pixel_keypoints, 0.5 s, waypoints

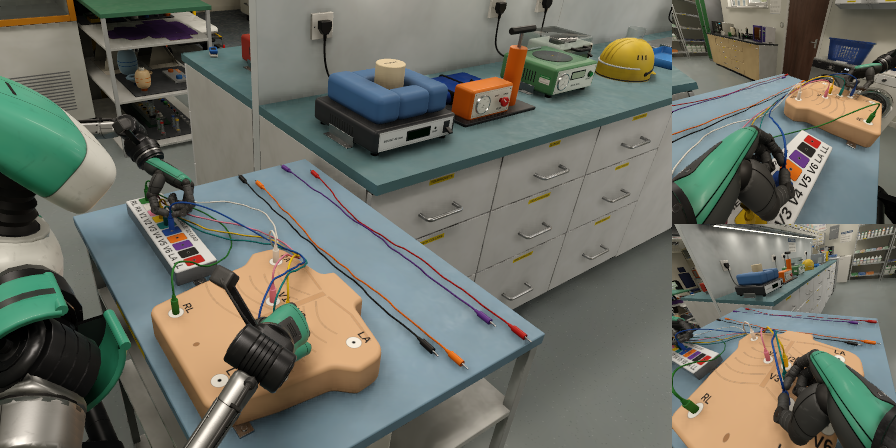R -119 165 834, -52 33 78, 71 -35 62, 0, tips 18 37 106, 19 57 107, 6 43 75, -10 40 66, -22 39 59. L -341 -9 1136, -3 98 -18, -100 -3 -2, 0, tips 18 -38 106, 19 -57 108, 6 -43 74, -10 -40 66, -22 -39 59. Base. Camera 1523, 5 -84 -53

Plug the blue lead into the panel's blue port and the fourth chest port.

R458655515416681513427672513t501507495i501493496m500500498r500500498l501500498 L340421510t499499499i500502499m500500499r500500500l500500500 B500500500
